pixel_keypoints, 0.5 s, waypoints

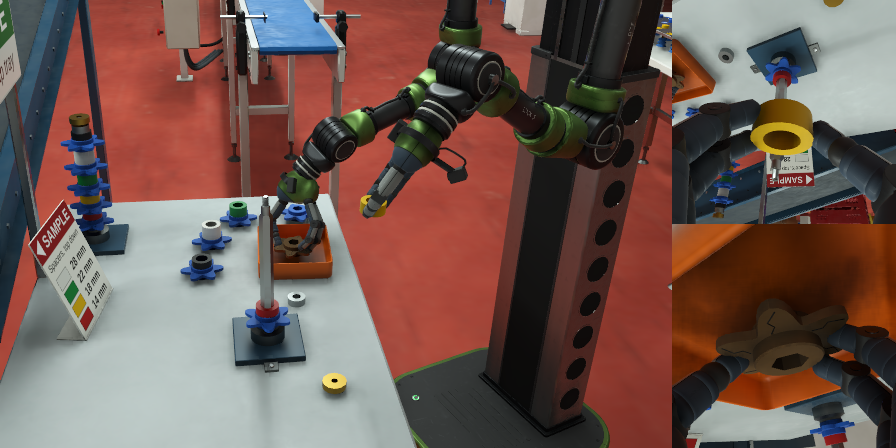R -92 40 1588, -10 99 -8, 95 7 -32, 45, tips 0 -31 145, 12 35 147, -12 26 146. L 60 -33 1147, -48 69 55, -34 42 -84, 30, tips 0 24 145, 12 -23 146, -12 -24 146. Base. Camera 809, 3 -89 -46

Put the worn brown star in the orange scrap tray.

R462449503445532502467535505t500508498i500490498m500496499 L581379500535474506542460495t500486495i500512496m500515495 B500500500
